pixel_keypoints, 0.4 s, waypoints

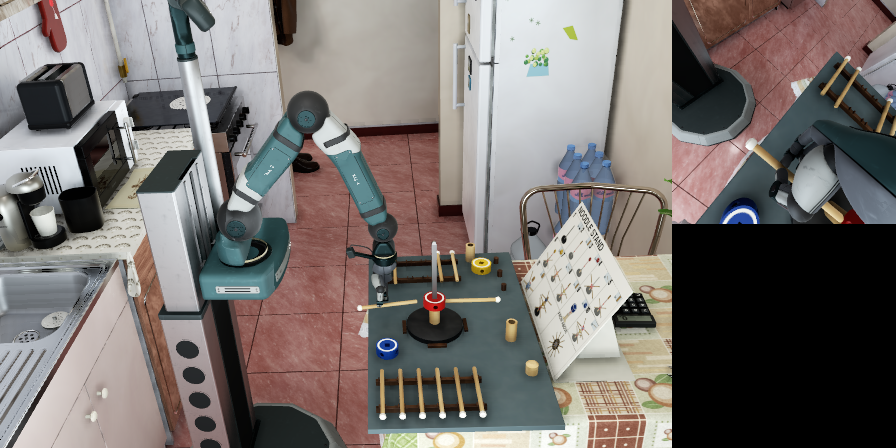R 120 227 1821, 1 99 -12, 12 12 99, 0, tips 18 37 106, 19 55 108, 7 45 63. Base. Camera 1192, -8 -87 -50

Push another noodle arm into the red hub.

R545560499546627499547627499t503521486i505480483m500500500 B500500500
